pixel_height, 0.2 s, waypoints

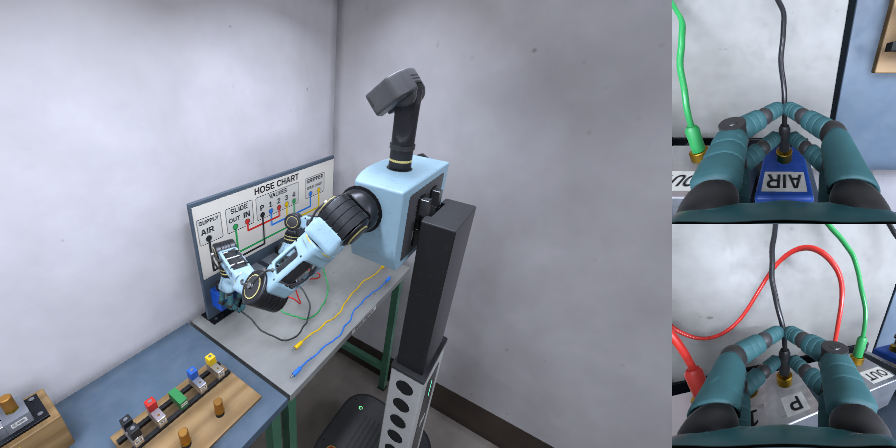R -175 797 1100, -14 94 -32, -54 -35 -77, 0, tips 19 -7 132, 19 7 132, -19 12 131, -19 -11 131. L -318 796 902, 9 99 -5, -59 1 -81, 0, tips 19 6 131, 19 -7 132, -19 -11 130, -19 12 130. Base. Camera 892, 2 45 89, 100 -4 0

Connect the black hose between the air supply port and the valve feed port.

R283273095500501501501t500523487i500467477m500469481r500530482 L235304096501500501500t500478486i500532478m500528483r500471483 B500500500
